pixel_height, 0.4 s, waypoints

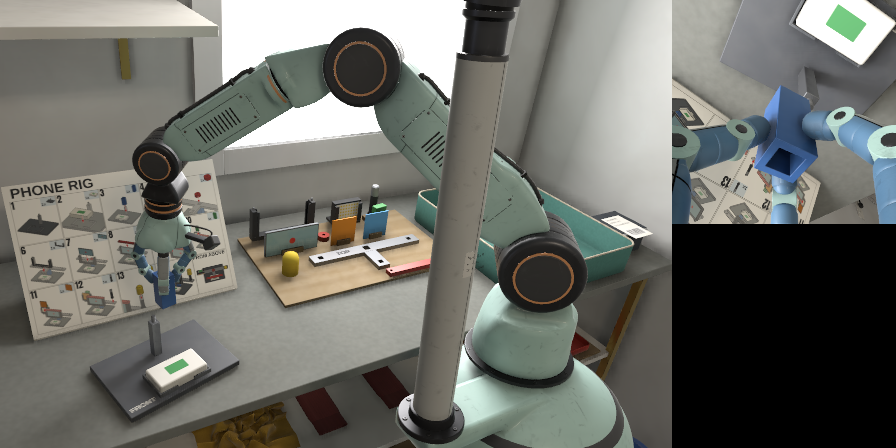R -260 599 834, -8 99 7, -72 0 -69, 26, tips 0 -19 145, 20 11 146, -18 11 145. Base. Camera 772, 4 48 88, 100 -8 0

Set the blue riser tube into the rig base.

R149288163500500500486t500509496i479493490m520495491 B500500500
